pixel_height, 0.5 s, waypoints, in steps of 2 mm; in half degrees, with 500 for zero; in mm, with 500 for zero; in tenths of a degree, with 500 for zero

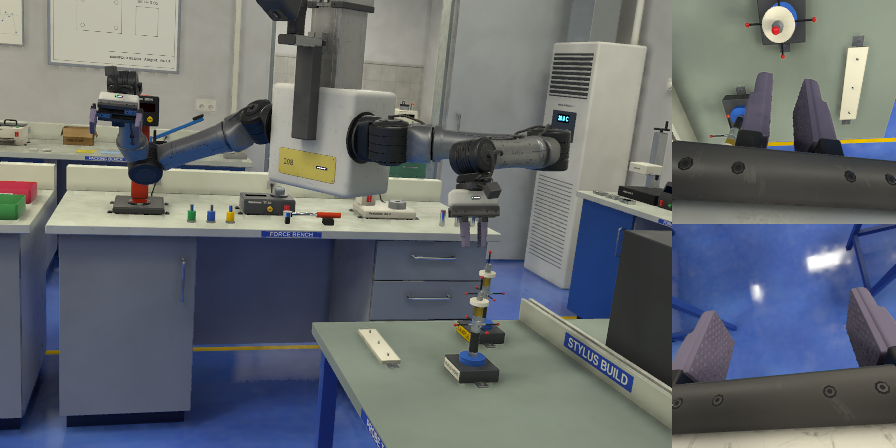R -527 181 1771, 13 57 -81, -98 -4 -18, 94. L 303 318 1415, 7 96 -27, -100 8 0, 21. Base. Camera 1384, 2 21 98, 100 -8 0

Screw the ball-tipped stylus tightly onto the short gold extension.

R114126602 L465230540486486495500 B500500500
